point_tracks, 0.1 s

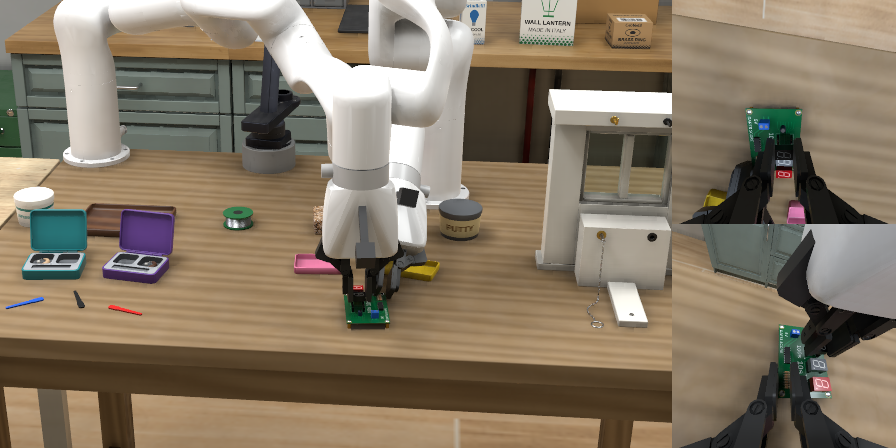R 71 78 1605, -12 84 -53, -97 -21 -13, 11. L 32 80 1547, 0 92 39, -100 2 -5, 18. Camera 1629, 1 -92 -40
0: (391.9, 207.8, 1.669)
1: (394.9, 279.6, 1.607)
2: (373.9, 275.0, 1.603)
10: (359.2, 200.1, 1.500)
11: (344.5, 281.1, 1.546)
12: (371.8, 280.5, 1.548)

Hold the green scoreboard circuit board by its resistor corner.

0: (390.2, 212.6, 1.672)
1: (388.9, 284.0, 1.611)
2: (375.4, 281.0, 1.608)
10: (360.0, 202.2, 1.498)
11: (350.9, 282.7, 1.546)
12: (365.4, 282.6, 1.546)
